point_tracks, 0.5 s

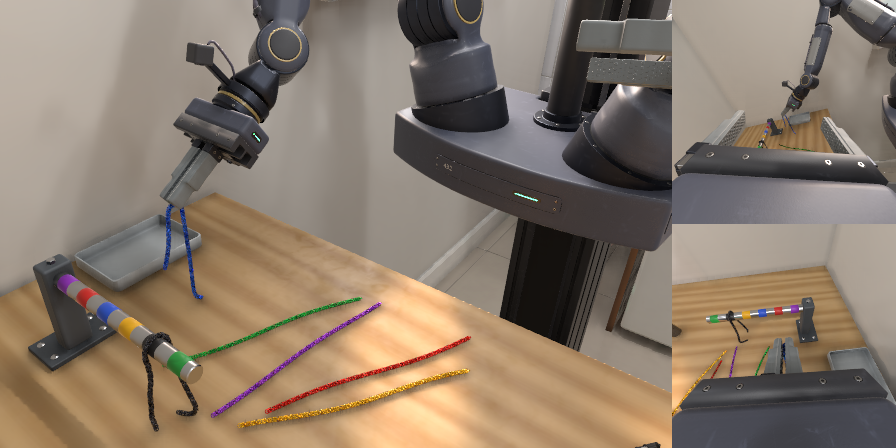R -193 -35 689, -53 82 -21, -75 -34 56, 4. L 213 -136 462, -88 -19 44, 46 -4 89, 110. Camera 1313, 0 -85 -52
0: (231.4, 116.0, 0.714)
1: (180.3, 197.1, 0.682)
2: (168.5, 190.8, 0.696)
10: (781.0, 64.0, 0.409)
11: (602.4, 70.7, 0.520)
12: (595.0, 33.6, 0.404)

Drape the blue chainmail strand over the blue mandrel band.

0: (193.3, 91.7, 0.611)
1: (129.5, 184.1, 0.575)
2: (118.0, 178.2, 0.586)
10: (781.5, 64.4, 0.409)
11: (602.7, 71.1, 0.519)
12: (595.3, 34.0, 0.404)
